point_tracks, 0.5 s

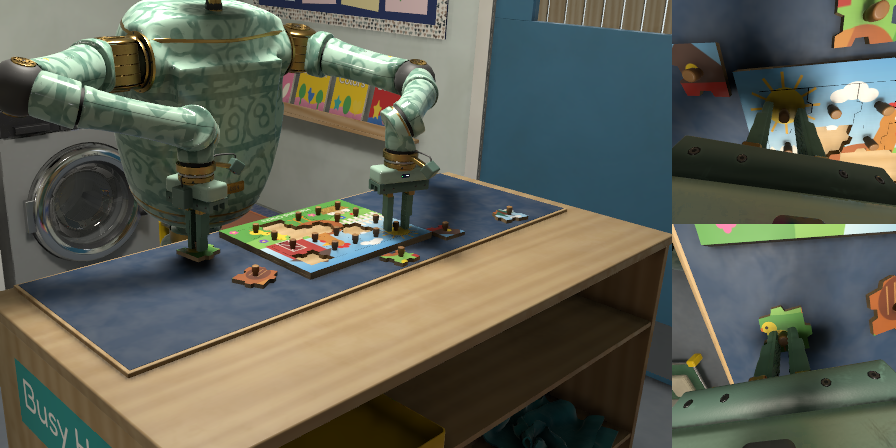R -252 34 1422, -3 94 33, 80 22 -55, 11. L 122 -1 1569, -3 94 33, -90 12 -42, 28. Base. Camera 560, 3 -94 -34
0: (195.3, 178.6, 1.383)
1: (190.9, 239.8, 1.431)
2: (203.0, 243.9, 1.414)
10: (398.9, 165.0, 1.529)
11: (384.9, 224.1, 1.558)
12: (405.8, 221.3, 1.579)
base: (0.000, 0.000, 0.000)

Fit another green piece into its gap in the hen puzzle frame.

0: (208.7, 153.1, 1.391)
1: (207.2, 215.2, 1.438)
2: (212.7, 218.2, 1.423)
10: (400.2, 153.3, 1.522)
11: (386.1, 212.9, 1.552)
12: (407.1, 210.2, 1.572)
